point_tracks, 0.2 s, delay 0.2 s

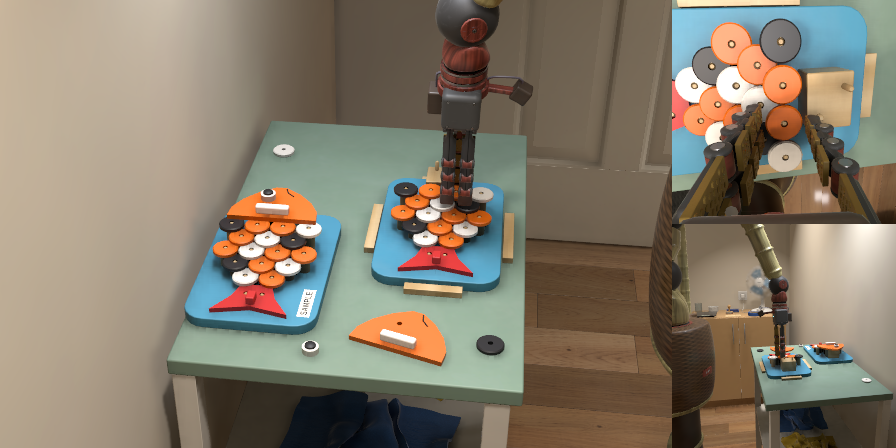R 178 -63 1576, 3 75 66, 15 -66 74, 40. Base. Camera 1669, -2 -84 -55
0: (460.5, 113.1, 1.497)
1: (455.2, 193.2, 1.554)
2: (457.9, 167.3, 1.599)
base: (0.000, 0.000, 0.000)

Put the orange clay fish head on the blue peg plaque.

0: (454.4, 110.7, 1.446)
1: (448.9, 190.9, 1.507)
2: (452.8, 171.9, 1.540)
